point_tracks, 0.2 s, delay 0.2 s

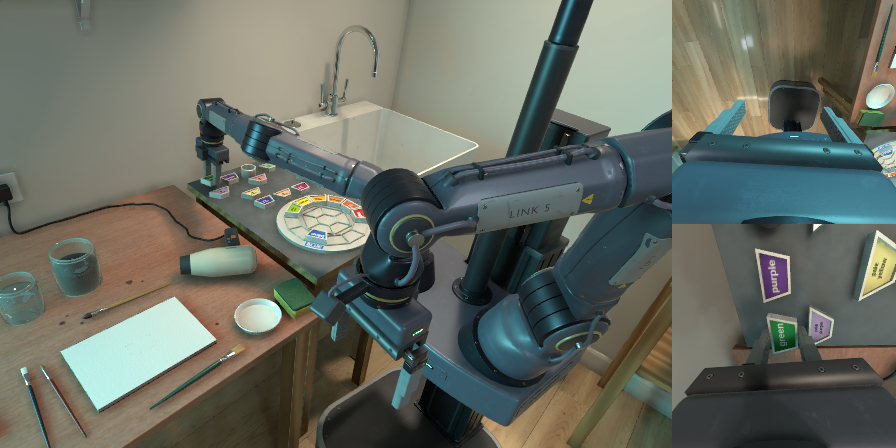R -392 -148 1383, -16 80 58, 72 50 -48, 38. L 41 173 550, -10 83 55, -60 -49 63, 110. Base. Camera 720, 10 -83 -55
0: (211.2, 142.0, 1.314)
1: (206.0, 172.3, 1.397)
2: (216.7, 180.4, 1.369)
10: (382.8, 289.6, 0.484)
11: (336.5, 327.4, 0.591)
12: (403.5, 399.2, 0.509)
base: (0.000, 0.000, 0.000)

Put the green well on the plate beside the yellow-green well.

0: (232.2, 140.9, 1.263)
1: (223.8, 173.8, 1.338)
2: (237.6, 179.9, 1.323)
10: (383.2, 290.0, 0.484)
11: (336.7, 327.7, 0.591)
12: (403.7, 399.7, 0.509)
